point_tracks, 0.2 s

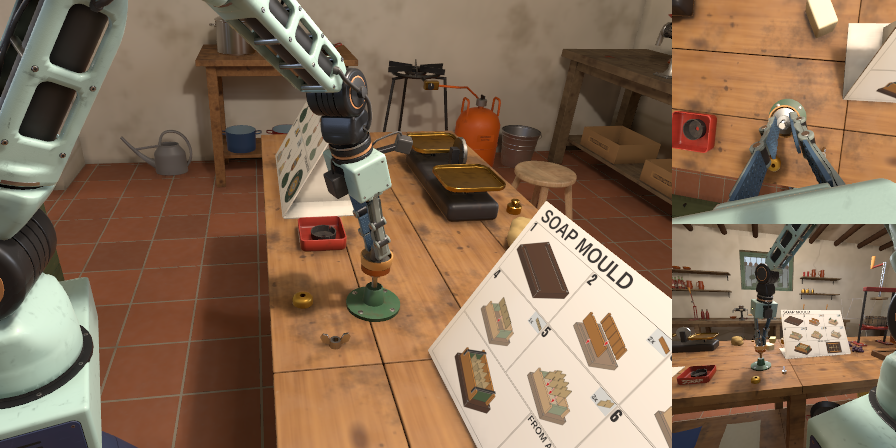R 69 33 880, 24 77 59, 49 42 -76, 21. Camera 577, 3 -88 -47
0: (360.2, 184.9, 0.809)
1: (368.5, 236.7, 0.895)
2: (381.4, 247.4, 0.864)

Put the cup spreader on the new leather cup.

0: (360.2, 184.8, 0.809)
1: (366.4, 234.9, 0.900)
2: (383.6, 249.1, 0.859)
